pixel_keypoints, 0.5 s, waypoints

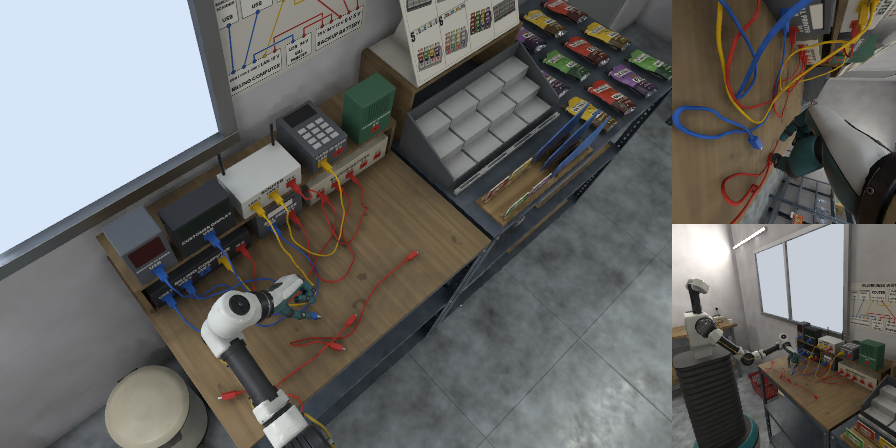R -62 189 1134, 66 51 55, 22 -84 50, 12, tips 15 28 124, 16 65 125, 6 43 74, -10 40 66, -21 39 60. Base. Camera 1967, 5 -50 -86

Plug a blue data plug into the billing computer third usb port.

R434589507470631509474616506t500500500i500500500m500500499r500500500l501500500 B500500500
